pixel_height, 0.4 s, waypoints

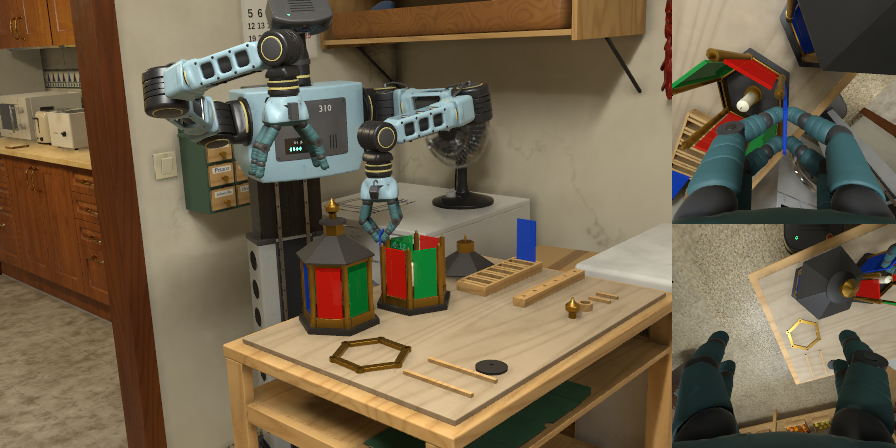R -104 243 1480, 0 100 0, 91 0 42, 112, tips 19 -66 131, 19 66 131, -19 66 131, -19 -66 131. L 79 445 1697, 1 100 0, -98 1 21, 0, tips 19 8 130, 19 -6 130, -19 -7 130, -19 8 130. Base. Camera 616, -1 24 97, 100 6 0

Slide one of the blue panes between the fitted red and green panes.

R288165374500500500500 L384235167500500501501t500489495i500517491m500517491r500482491 B500500500
